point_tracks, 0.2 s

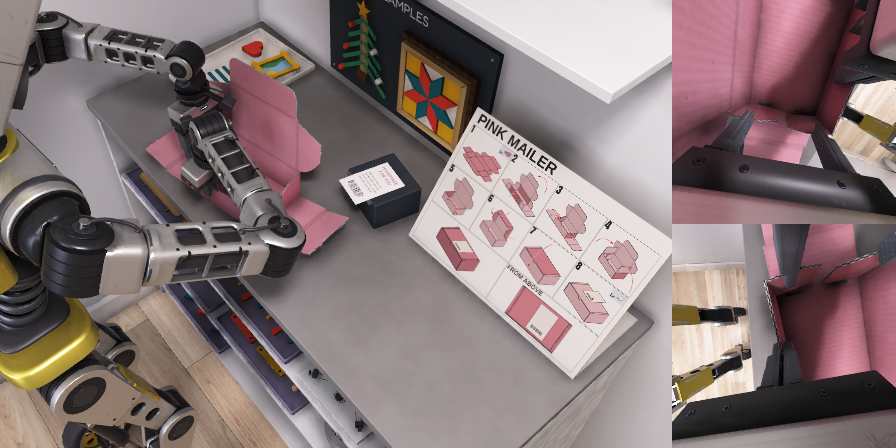R -266 -75 1419, -17 46 87, 64 -62 45, 3. L -281 -175 1463, 5 68 73, -65 58 -49, 82. Base. Camera 1090, -1 -64 -77
0: (208.6, 156.1, 1.315)
1: (204.5, 190.6, 1.414)
2: (212.4, 184.1, 1.424)
10: (193.7, 97.1, 1.374)
11: (187.1, 154.7, 1.438)
12: (222.0, 130.2, 1.488)
base: (0.000, 0.000, 0.000)

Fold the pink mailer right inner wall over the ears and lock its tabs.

0: (210.2, 159.7, 1.325)
1: (206.0, 193.9, 1.424)
2: (212.9, 188.4, 1.433)
10: (193.0, 102.8, 1.387)
11: (185.3, 159.9, 1.448)
12: (220.4, 136.0, 1.500)
